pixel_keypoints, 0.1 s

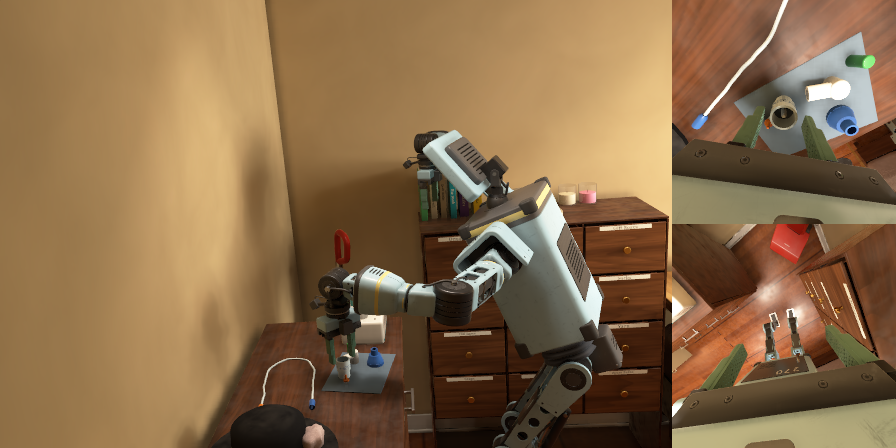R 334 -78 2225, 10 96 25, 42 -27 87, 110. L 17 356 1700, 10 96 25, 83 -22 51, 53. Base. Camera 837, -10 -96 -25

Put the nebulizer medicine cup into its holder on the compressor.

R591416500 L502642502 B500500500
